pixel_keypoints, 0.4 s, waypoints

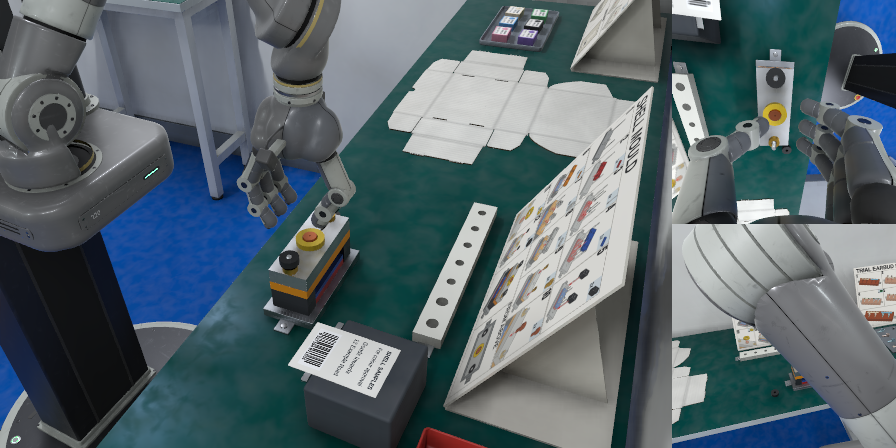R -51 -22 888, -3 77 64, -91 -28 30, 40, tips 0 -32 176, 30 30 178, 0 31 178, -30 30 178. Camera 670, -5 -79 -61

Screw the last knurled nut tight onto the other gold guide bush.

R471332554489439563453449524t500500500i500500500m500500500r500500500
